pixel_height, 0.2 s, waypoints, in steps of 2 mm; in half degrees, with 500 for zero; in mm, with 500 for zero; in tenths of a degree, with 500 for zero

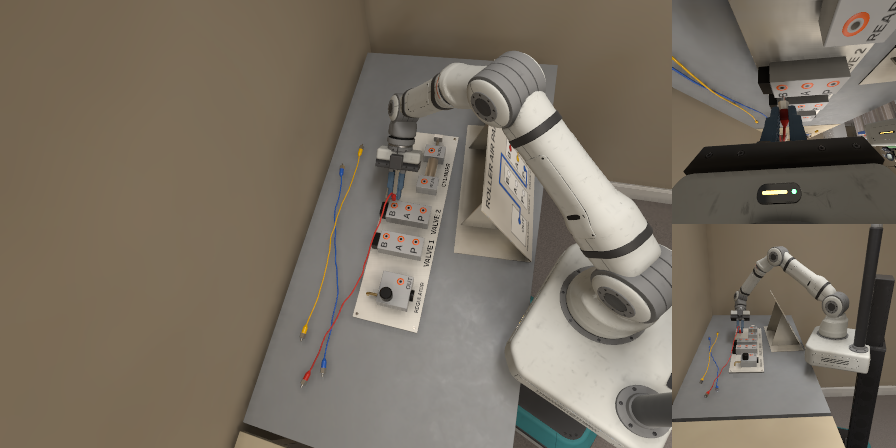R -31 995 549, -20 71 -67, 96 1 -27, 12. Base. Camera 1940, -17 89 42, 98 19 0

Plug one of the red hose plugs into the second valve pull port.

R393195465500500500488 B500500500
